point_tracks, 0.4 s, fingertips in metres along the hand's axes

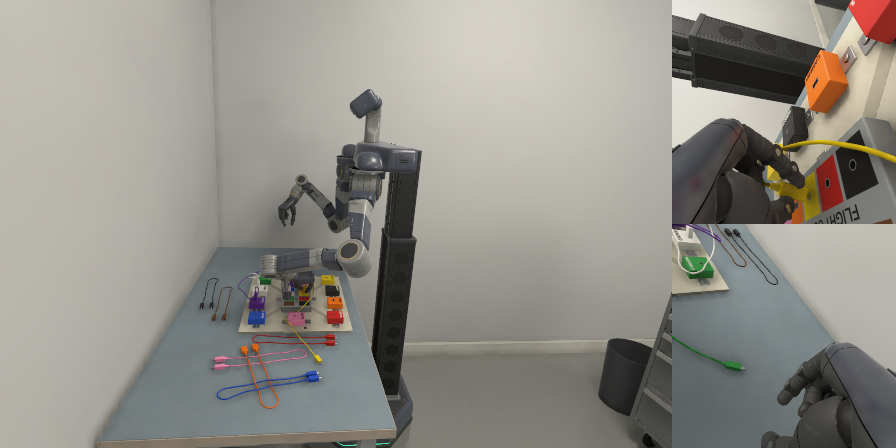R -248 -3 1873, 4 99 16, -76 13 -63, 15, tips 15 26 125, 15 69 126, 6 43 74, -10 40 66, -22 39 59. L -123 249 1392, -8 59 81, -94 23 -26, 0, tips 9 -40 122, 27 -54 126, 7 -45 63, -10 -43 56, -22 -42 51. Base. Camera 1485, 5 -96 -27
0: (285.9, 199.5, 1.853)
1: (290.1, 222.0, 1.884)
2: (284.4, 222.9, 1.862)
3 thumb: (0.015, 0.026, 0.125)
4 index: (0.015, 0.069, 0.126)
5 middle: (0.006, 0.043, 0.074)
6 ring: (-0.010, 0.040, 0.066)
7 little: (-0.022, 0.039, 0.059)
10: (303.4, 272.8, 1.295)
11: (300.5, 288.3, 1.389)
12: (305.5, 286.8, 1.395)
13 thumb: (0.009, -0.040, 0.122)
14 index: (0.027, -0.054, 0.126)
15 middle: (0.007, -0.045, 0.063)
16 ring: (-0.010, -0.043, 0.056)
17 little: (-0.022, -0.042, 0.051)
base: (0.000, 0.000, 0.000)

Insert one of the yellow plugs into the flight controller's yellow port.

0: (285.9, 199.5, 1.853)
1: (290.1, 222.1, 1.884)
2: (284.4, 222.9, 1.862)
4 index: (0.015, 0.068, 0.126)
7 little: (-0.021, 0.039, 0.059)
10: (302.6, 274.8, 1.298)
11: (299.5, 290.1, 1.392)
12: (304.4, 288.7, 1.398)
13 thumb: (0.017, -0.055, 0.117)
14 index: (0.020, -0.034, 0.117)
